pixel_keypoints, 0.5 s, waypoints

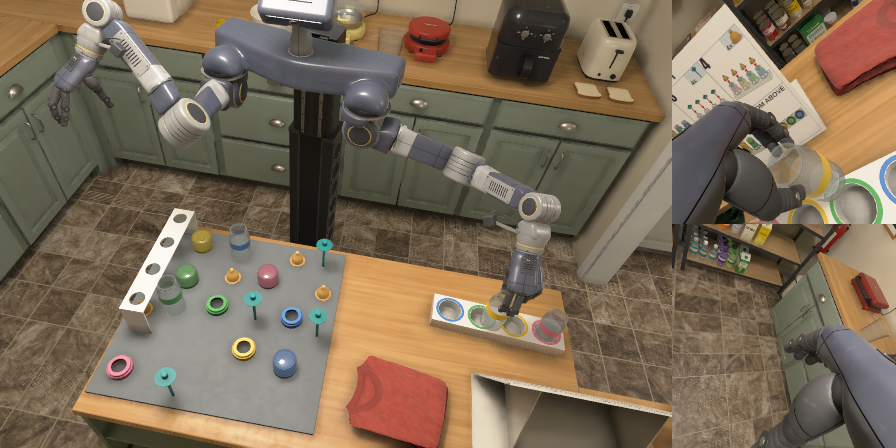R -613 -275 1168, -6 68 73, -71 49 -52, 96, tips 15 -12 123, 21 106 124, 4 106 125, -13 107 122, -28 104 102. L 406 182 1143, -7 68 73, 19 -71 68, 37, tips 15 -20 124, 24 -72 125, 6 -72 125, -10 -43 55, -22 -42 51. Base. Camera 1113, 7 -68 -73

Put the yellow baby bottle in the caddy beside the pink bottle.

R235265500274319500228345500 L711566534691599527693621537t502474493i499513497m500514495r500500500l501500501 B500500500
